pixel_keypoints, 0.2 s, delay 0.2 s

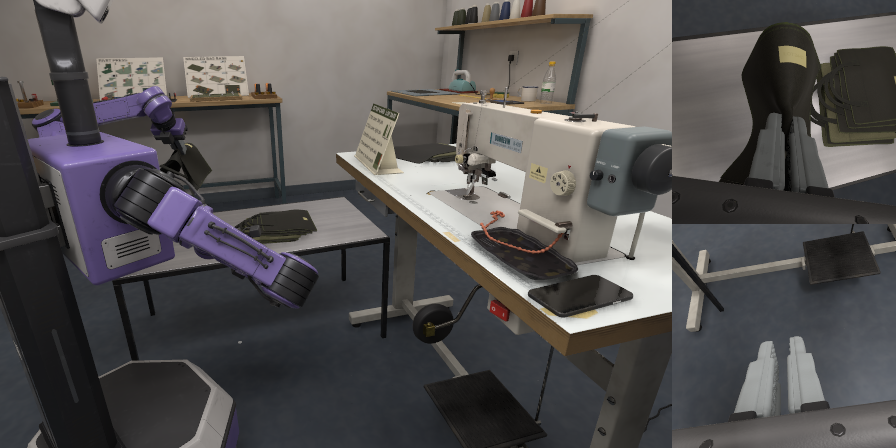R -165 145 1148, 74 50 46, 31 35 -88, 13. L -521 -249 1404, 5 51 86, 100 0 -5, 8. Base. Camera 1127, -1 -93 -38

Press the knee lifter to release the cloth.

R403547500 L330381576344415571339415570 B500500500
